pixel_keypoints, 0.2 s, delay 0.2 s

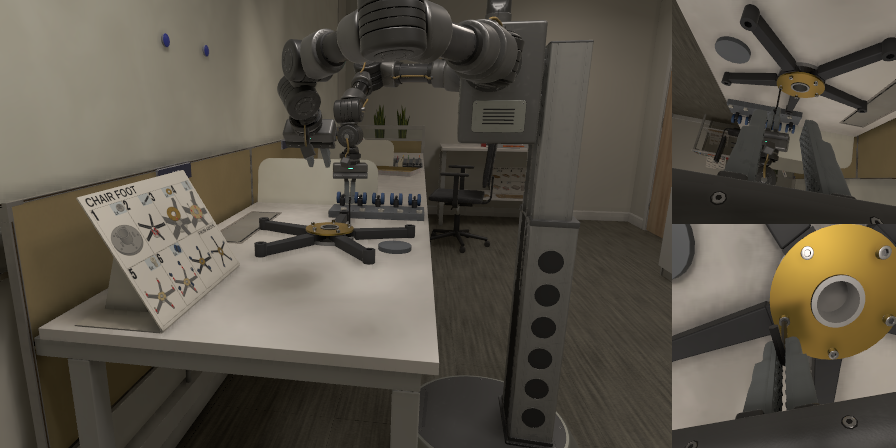R 45 -80 1579, -1 97 25, -100 0 -3, 5. L -40 -149 1136, 17 52 83, -97 -6 23, 30. Base. Camera 429, 0 -97 -24

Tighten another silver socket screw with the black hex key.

R513407500514461500510461500 L471353501
